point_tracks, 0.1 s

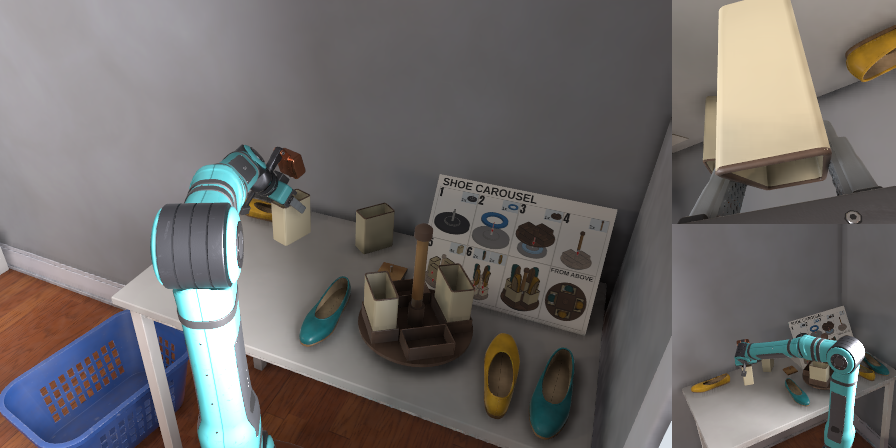R -116 -53 1505, 45 37 81, -74 -36 57, 54. Camera 925, 0 -85 -53
0: (267.1, 184.5, 1.407)
1: (301.4, 208.1, 1.484)
2: (282.4, 198.7, 1.526)

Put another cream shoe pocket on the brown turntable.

0: (288.1, 188.6, 1.365)
1: (322.8, 214.4, 1.433)
2: (308.8, 204.9, 1.474)
